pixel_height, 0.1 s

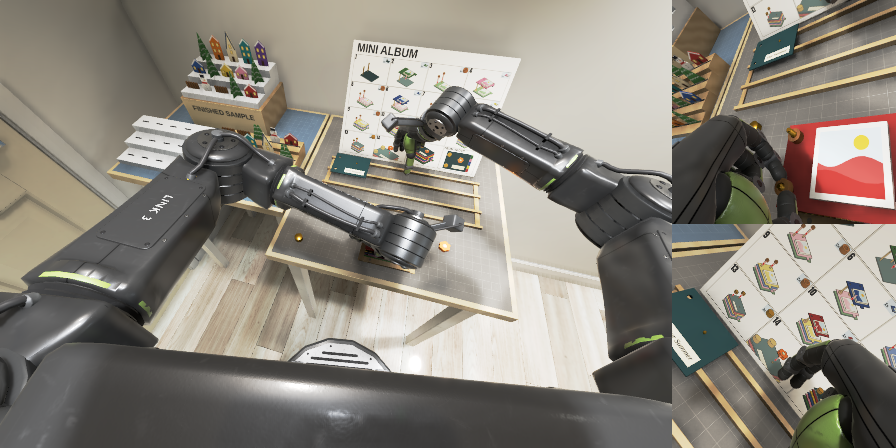R 179 454 509, 0 100 -1, -9 1 100, 74, tips 15 2 125, 24 91 126, 6 91 125, -10 40 66, -21 39 60. L 82 500 275, 0 100 0, 30 0 -95, 3, tips 18 -33 106, 18 -58 108, 7 -45 63, -10 -43 56, -22 -41 51. Base. Head 5 57. Camera 548, 0 84 55, 100 0 0

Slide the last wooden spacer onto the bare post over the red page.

R402157093500500500501t500501500i500500500m500499500r500501499l499500499 L370243044500500500497t500497499i500504499m500501501r500500500l500500500 B500500500
